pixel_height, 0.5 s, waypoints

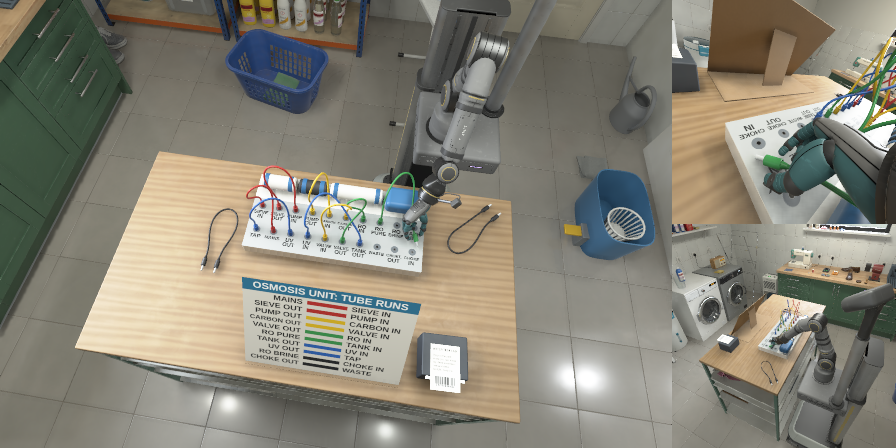R 261 1126 535, 16 90 -40, -93 0 -36, 17, tips 12 19 105, 13 60 105, 6 36 62. Base. Camera 1191, 2 89 45, 100 -2 0

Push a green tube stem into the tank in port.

R414234066500500501488t501509500i500491500m500500500
